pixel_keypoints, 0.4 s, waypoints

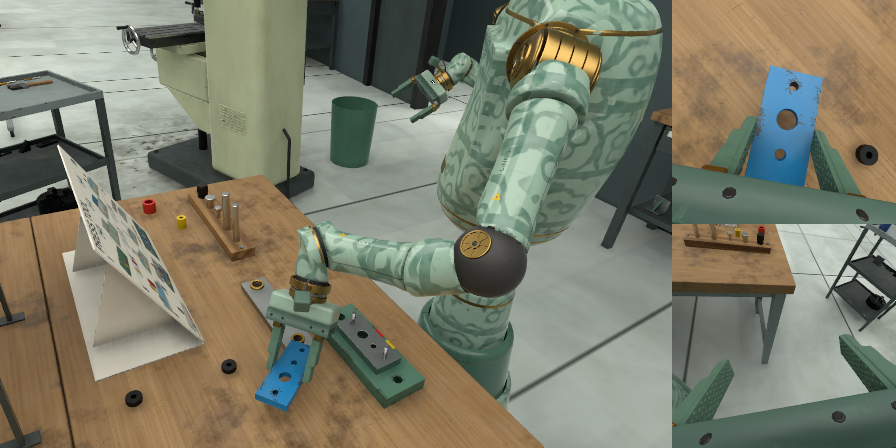R 213 -367 1517, -84 53 10, -42 -77 48, 110. L -77 240 814, -24 97 5, -93 -24 28, 56. Base. Camera 699, 8 -85 -52

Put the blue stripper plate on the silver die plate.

R600291500577344500557303500 L462602503438707484479709515 B500500500
